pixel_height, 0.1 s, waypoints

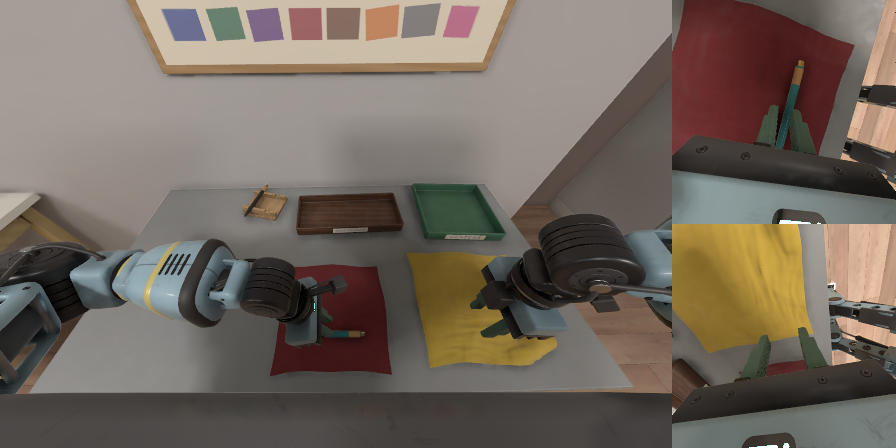R 271 423 141, -6 100 -1, -1 -1 -100, 40. L -21 508 154, 38 92 2, 4 0 -100, 18. Base. Head 0 49. Camera 549, 0 75 66, 100 0 0

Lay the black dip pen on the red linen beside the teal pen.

R483317127500499500500 L311294084502477502518 B500500500 E502496
